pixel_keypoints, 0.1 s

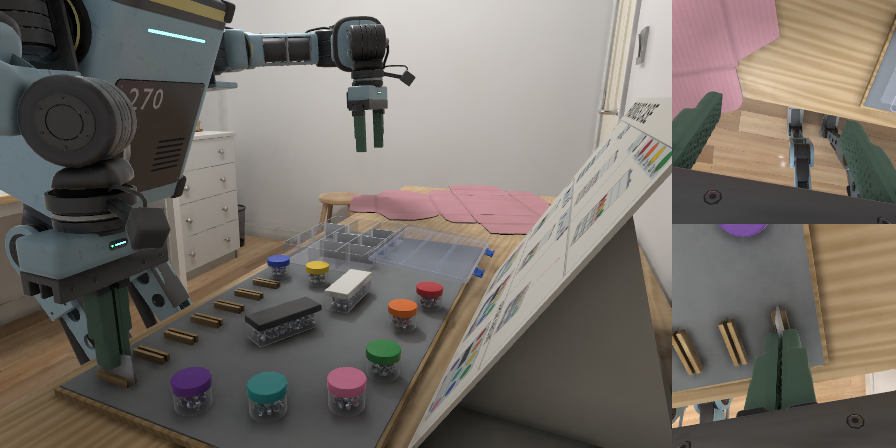R -206 117 429, 0 97 26, -42 23 -88, 1. L 75 -173 1008, 6 97 24, -44 24 -87, 90. Base. Camera 265, 0 -97 -26

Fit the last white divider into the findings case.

R264449498288635494273646503 L531294500 B500500500
